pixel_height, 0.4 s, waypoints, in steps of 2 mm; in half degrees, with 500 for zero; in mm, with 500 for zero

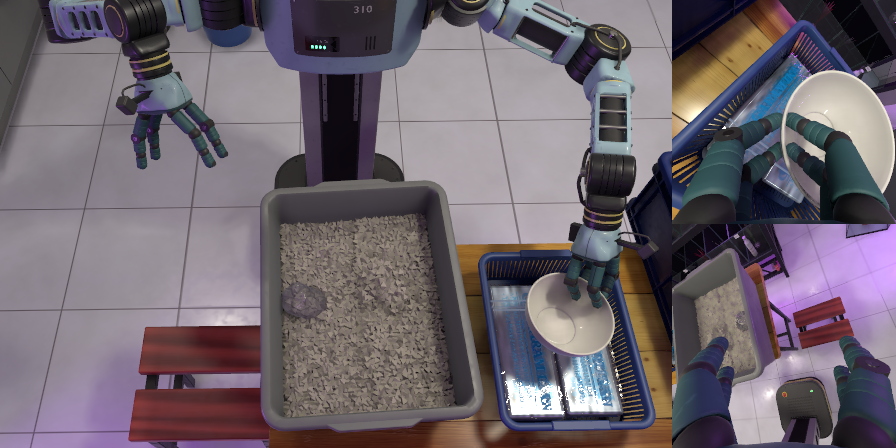R -252 791 580, 18 83 -53, -92 33 21, 112, tips 19 -66 131, 19 66 131, -19 66 131, -19 -66 131. L 440 975 414, 1 79 -62, -72 -42 -55, 0, tips 19 7 130, 19 -7 130, -19 -4 130, -19 9 129. Camera 1921, 0 87 50, 100 0 0

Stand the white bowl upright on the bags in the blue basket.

R180155565500500500499i500500500m500500500r500501500 L591303464502517488500t501473481i499534476m500534471r500467476
